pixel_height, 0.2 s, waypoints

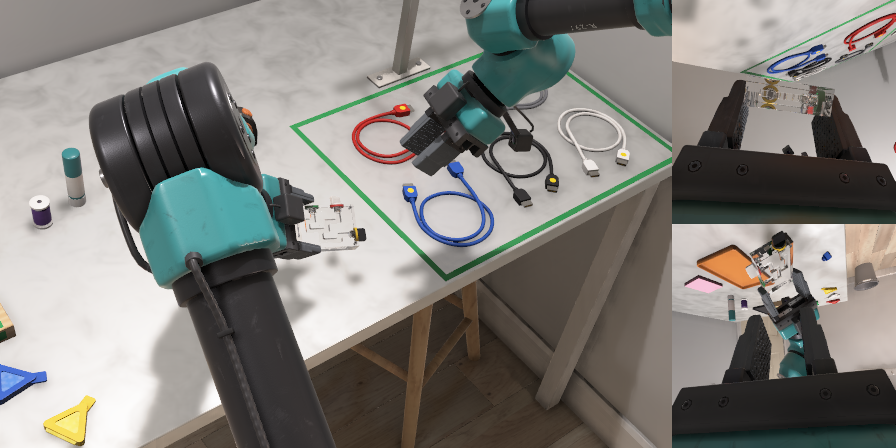R 182 776 912, -61 76 -21, 35 3 -93, 30. L 36 886 875, 62 63 47, -18 -46 87, 60. Camera 990, 7 71 70, 100 -9 0

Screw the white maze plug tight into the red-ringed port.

R420152213500500500500 L311232088481483486490
